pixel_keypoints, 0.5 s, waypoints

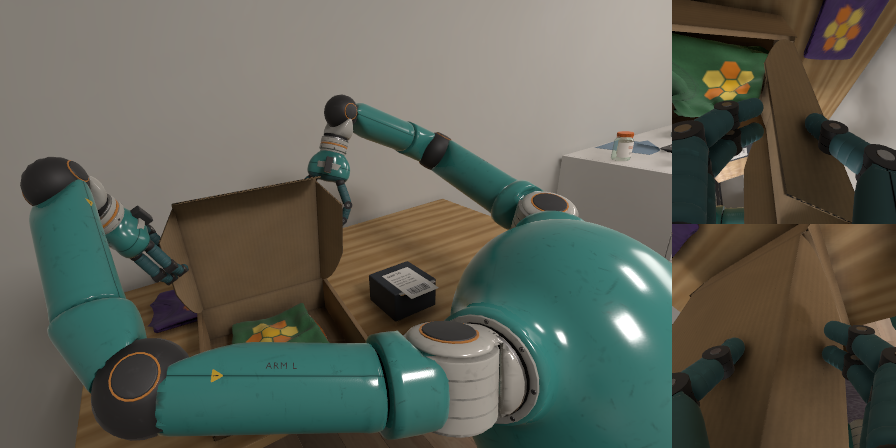R -38 -8 820, -21 98 4, 98 21 -2, 66, tips 0 -42 145, 12 41 147, -12 41 147. L -296 67 688, 29 51 81, -55 -60 58, 34, tips 0 26 145, 12 -25 146, -12 -25 146. Base. Camera 1362, -9 -92 -39

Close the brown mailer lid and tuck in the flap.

R496427480465504481501517479t500500500i500500500m500500500 L297528488342562487351589490t500499501i500500500m500500500 B500500500
